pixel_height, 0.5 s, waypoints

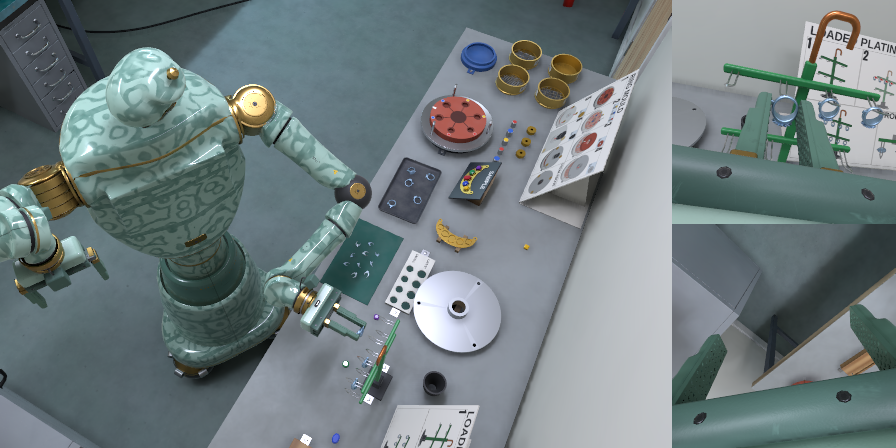R -495 1004 464, 0 100 0, 87 0 50, 110. L 61 1239 469, 87 2 -50, -50 1 -87, 23. Base. Camera 1454, 1 86 52, 100 -1 0

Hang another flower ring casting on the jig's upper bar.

R072286449 L368336209500500500477 B500500500
